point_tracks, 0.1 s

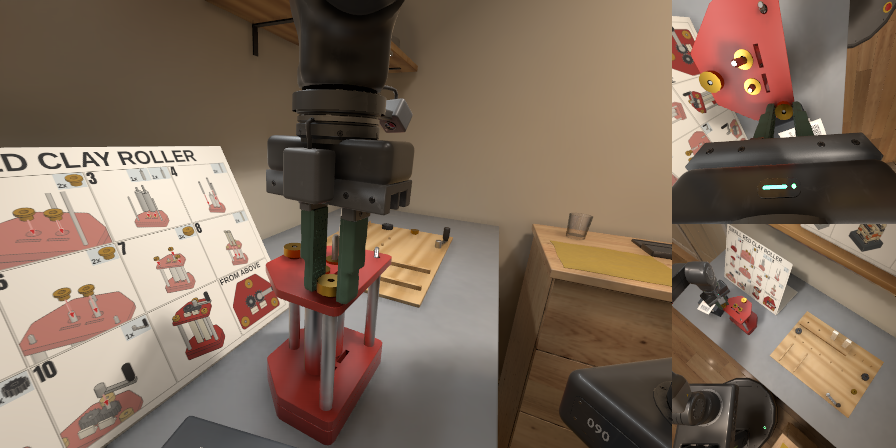R -5 50 270, -5 96 27, 82 19 -53, 24. Base. Camera 291, 4 -96 -28
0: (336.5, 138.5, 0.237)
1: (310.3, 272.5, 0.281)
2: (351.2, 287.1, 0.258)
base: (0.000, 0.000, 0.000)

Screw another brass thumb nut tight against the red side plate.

0: (337.7, 138.0, 0.238)
1: (317.5, 266.9, 0.293)
2: (346.8, 292.5, 0.248)
